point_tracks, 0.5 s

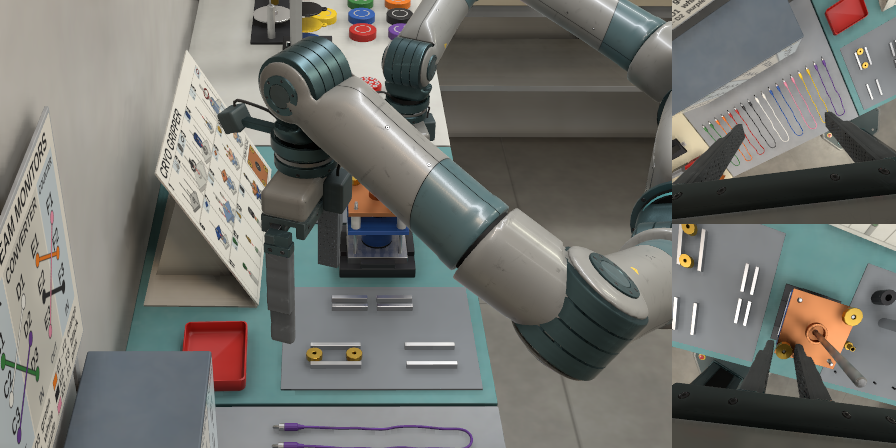R 112 -39 1882, -1 81 58, -16 -57 80, 32. L -32 74 1222, -1 82 58, 34 -54 77, 128. Base. Camera 1979, 1 -82 -58
0: (404.6, 138.5, 1.812)
1: (404.9, 208.5, 1.861)
2: (398.4, 191.2, 1.903)
10: (305.3, 199.4, 1.153)
11: (329.2, 252.3, 1.279)
12: (280.5, 332.2, 1.165)
base: (0.000, 0.000, 0.000)

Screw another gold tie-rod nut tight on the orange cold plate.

0: (404.3, 138.4, 1.812)
1: (402.2, 205.1, 1.869)
2: (400.8, 194.3, 1.895)
10: (305.3, 199.4, 1.153)
11: (329.2, 252.4, 1.279)
12: (280.5, 332.2, 1.166)
